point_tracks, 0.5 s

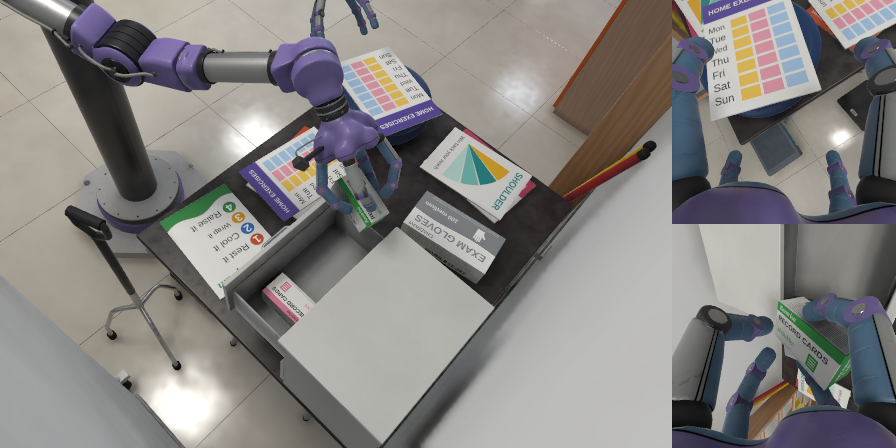R 67 -54 1026, 38 80 47, 4 -52 85, 56, tips 0 -32 176, 49 -6 178, -6 44 178, -29 0 175. L 22 -562 1542, 24 93 27, -58 36 -73, 195, tips 0 110 179, 110 0 179, 0 -110 179, -110 0 179. Camera 1949, 10 -49 -86
0: (346.3, 142.3, 0.970)
1: (369.4, 205.1, 0.994)
2: (368.9, 186.6, 1.059)
3: (0.000, -0.032, 0.176)
4: (0.049, -0.006, 0.178)
5: (-0.006, 0.044, 0.178)
6: (-0.029, 0.000, 0.175)
10: (332.5, -10.9, 1.511)
11: (320.3, 35.5, 1.464)
12: (362.3, 28.9, 1.621)
13: (0.000, 0.110, 0.179)
14: (0.110, 0.000, 0.179)
15: (0.000, -0.110, 0.179)
16: (-0.110, 0.000, 0.179)

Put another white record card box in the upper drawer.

0: (333.4, 171.5, 0.962)
1: (354.2, 231.2, 1.002)
2: (353.9, 213.0, 1.052)
3: (0.000, -0.031, 0.176)
4: (0.038, 0.000, 0.176)
5: (0.000, 0.034, 0.175)
10: (332.5, -10.8, 1.511)
11: (320.4, 35.6, 1.464)
12: (362.3, 28.9, 1.621)
